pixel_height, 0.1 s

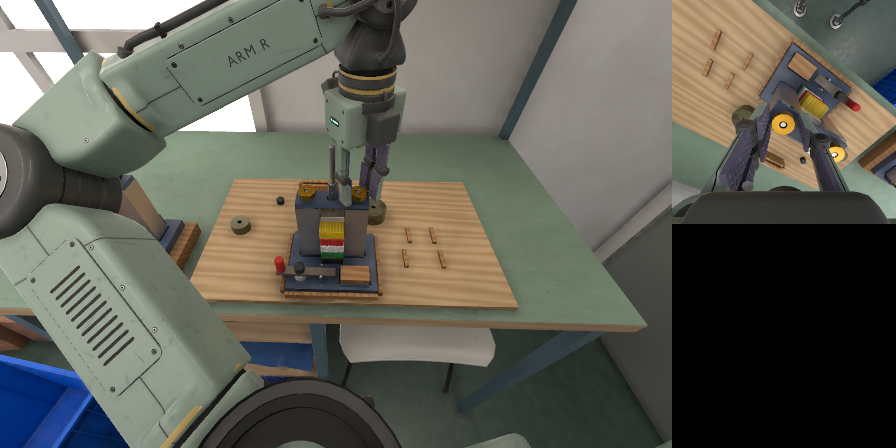R 34 275 333, 0 100 1, -85 0 -53, 34. Base. Head -17 47. Camera 454, 0 73 69, 100 0 0

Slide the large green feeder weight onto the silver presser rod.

R357188178500500500507 B500500500
